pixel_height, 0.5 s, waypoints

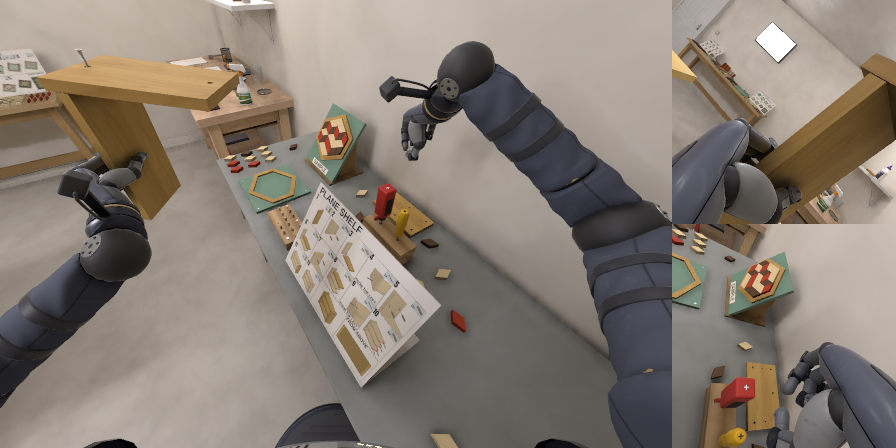R 166 300 498, 0 100 0, -4 0 100, 7, tips 17 31 106, 18 62 108, 6 44 74, -10 40 66, -21 39 59. L -383 243 401, 11 0 99, 98 17 -11, 9, tips 16 -33 124, 20 -57 125, 5 -57 125, -11 -56 119, -27 -54 108. Base. Head 0 47. Camera 672, 0 73 68, 100 0 0

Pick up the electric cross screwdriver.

R406154373500500500589t498457517i501540518m497562552r497567556l494554548 L130154431500500499491t511446461i500526487m500513493r500504498l501503499 B500500500
